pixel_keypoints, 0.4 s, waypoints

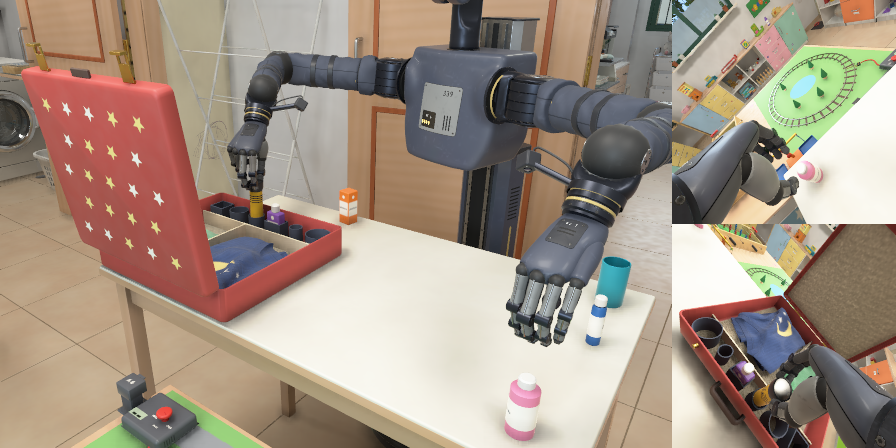R -187 -97 1270, 0 93 38, -29 36 -89, 29, tips 16 24 124, 24 67 126, 6 68 125, -10 43 56, -22 42 51. L 246 120 675, 0 92 38, 75 -26 61, 35, tips 15 -22 124, 21 -72 125, 4 -72 125, -13 -72 121, -28 -74 109. Base. Camera 533, 0 -92 -38

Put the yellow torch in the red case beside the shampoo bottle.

R416367504422440499417446509t501518496i499491498m500493498r500500500l500500500 L711510500t500500500i500499500m500500500l500501500 B500500500
